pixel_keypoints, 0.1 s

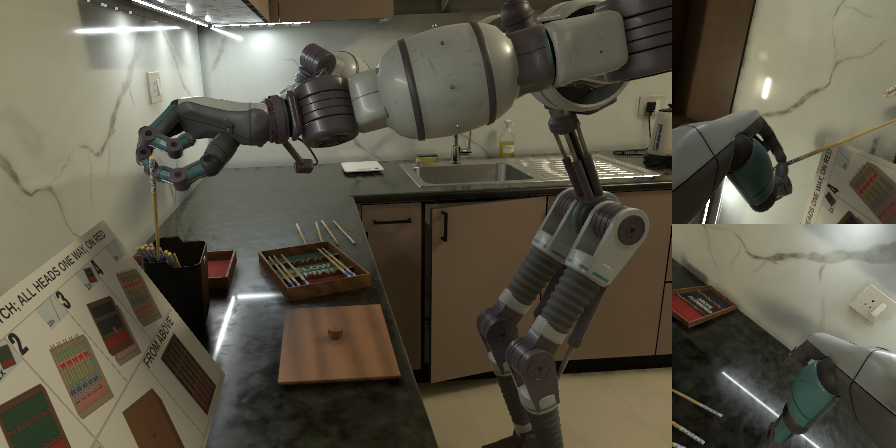R -155 -252 1686, 4 96 28, -98 9 -16, 119, tips 21 -14 152, 30 130 154, 6 130 154. L -243 -65 736, -62 67 -40, 78 60 -20, 0, tips 24 -48 133, 28 -69 135, 9 -55 81. Base. Camera 1284, -4 -96 -28

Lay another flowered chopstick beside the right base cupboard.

R445312500i500500500m500500500 L378338493320429492307413493t501498498i501503498m500500500 B500500500
